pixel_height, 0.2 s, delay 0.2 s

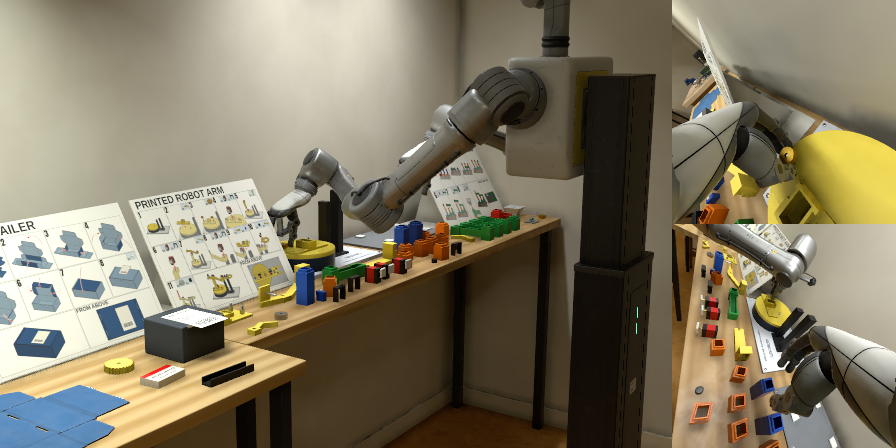R 228 413 2551, 0 100 0, -97 0 -22, 43, tips 14 21 134, 26 80 135, 7 80 135, -11 43 71. L -145 517 2326, 1 100 1, 83 -1 56, 24, tips 15 -29 134, 25 -70 136, 7 -70 135, -11 -43 71. Base. Camera 604, 0 20 98, 100 0 0

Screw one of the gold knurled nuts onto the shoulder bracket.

R414190192500500500501t500500500i500500500m500501500r500500500 L282241089499544501479t502482495i499508498m499508497r500499496 B500500500
